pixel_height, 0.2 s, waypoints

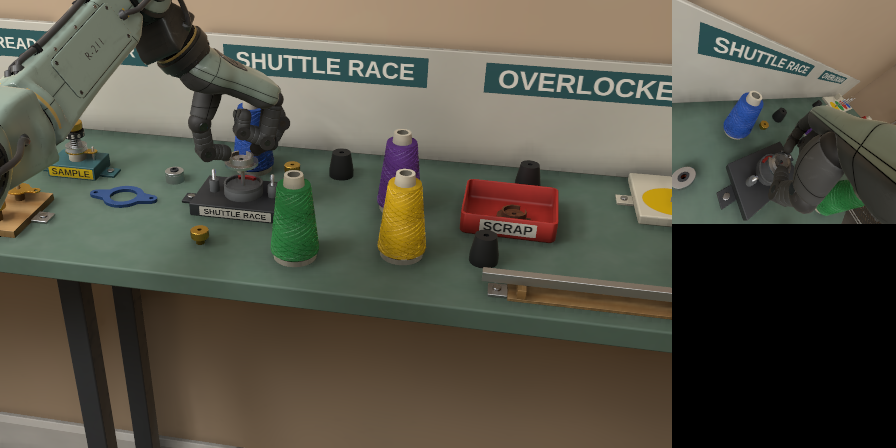R -117 476 993, 0 100 0, 92 0 39, 14, tips 22 33 129, 24 77 131, 8 54 76, -13 52 67. Camera 546, 0 50 87, 100 -1 0

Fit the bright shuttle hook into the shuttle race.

R243159068500500500486t501508497i502489495m500500500r500500500
